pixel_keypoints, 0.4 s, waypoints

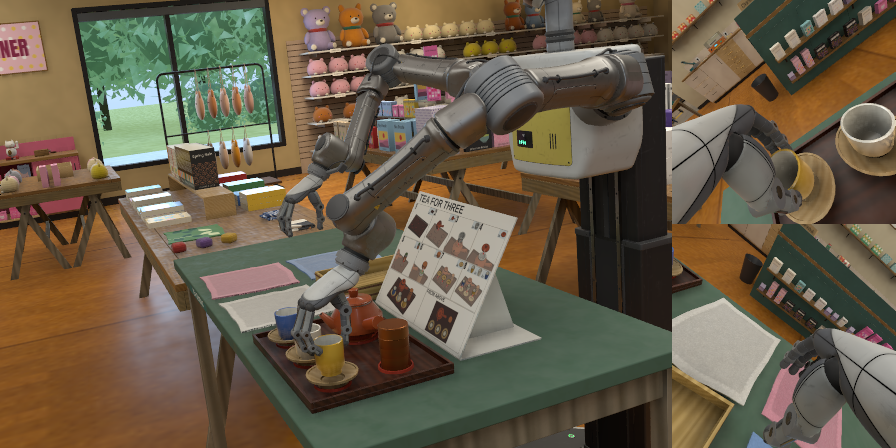R -86 12 1984, 11 97 22, -92 18 -35, 77, tips 11 4 134, 25 97 136, 7 97 136, -11 98 132. L -20 221 1338, 11 97 21, 92 -18 34, 48, tips 13 -15 134, 25 -77 136, 6 -82 135, -11 -74 131. Base. Camera 593, -11 -97 -21

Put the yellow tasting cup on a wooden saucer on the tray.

R463442500485500501451510499t500500500i500500500m500500500r500499500 L482588501502674499476685503t495482497i498510498m500504499r500503499 B500500500
